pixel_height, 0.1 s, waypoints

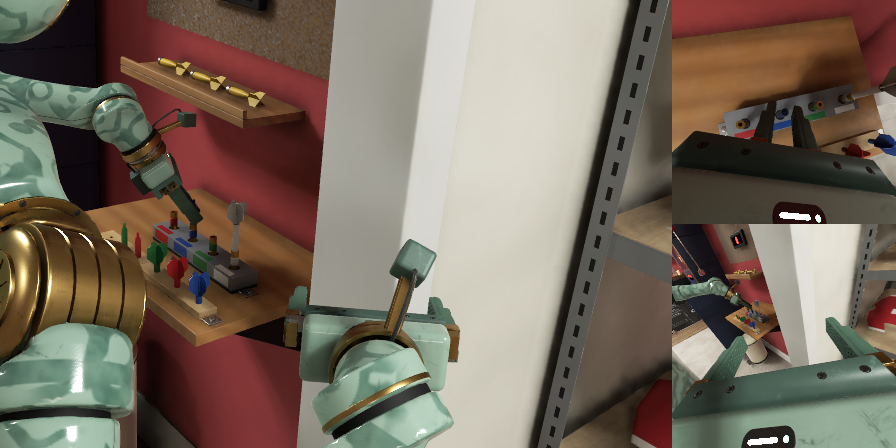R 61 352 644, 1 17 99, 100 0 -1, 110. L -190 538 1257, 55 82 17, 28 0 -96, 23. Base. Camera 616, 4 39 92, 100 -9 0

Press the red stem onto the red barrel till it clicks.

L192212079500502500500 B500500500
